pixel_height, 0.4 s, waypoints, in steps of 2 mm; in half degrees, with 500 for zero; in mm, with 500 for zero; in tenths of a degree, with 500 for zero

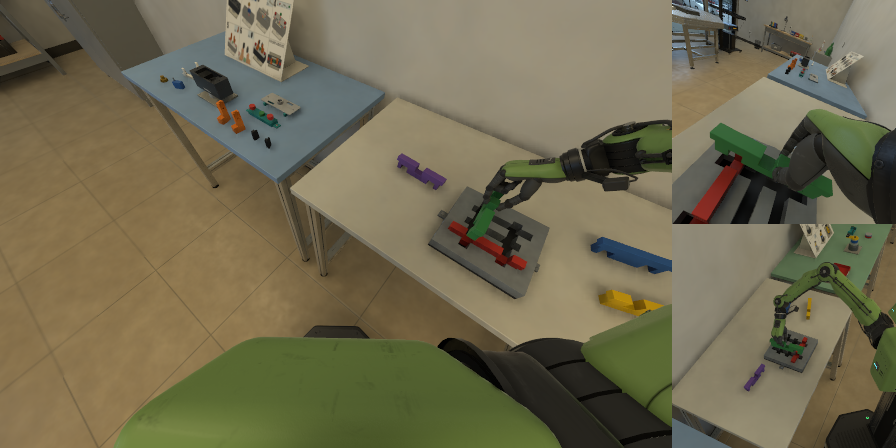R 389 446 330, -18 97 -17, -77 -3 63, 7, tips 15 30 124, 15 61 125, 7 44 67, -10 38 59. Base. Camera 1403, 0 86 51, 100 0 0

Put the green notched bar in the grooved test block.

R489206469503500497493t503529488i505472486m500500500r500500499 B500500500
